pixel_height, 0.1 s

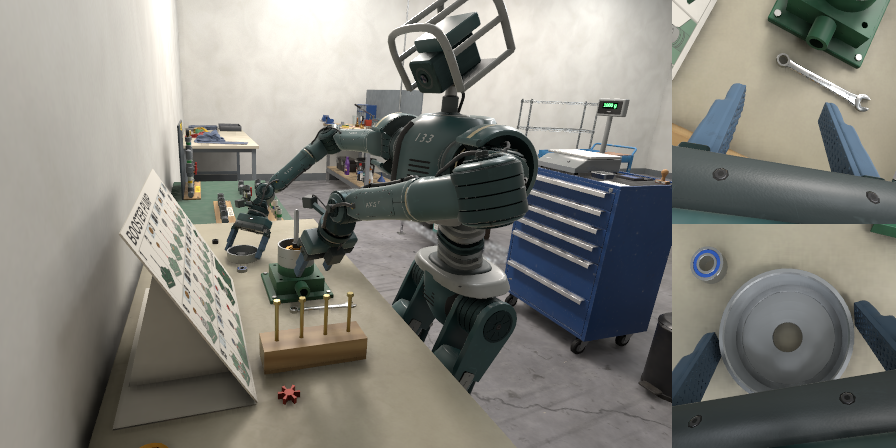R -279 499 1287, -27 81 -53, -89 0 45, 110. L -35 368 871, -31 81 49, 84 0 54, 62. Base. Camera 523, 1 29 96, 100 -4 0

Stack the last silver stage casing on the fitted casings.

R242250025500500500460 L312266155 B500500500
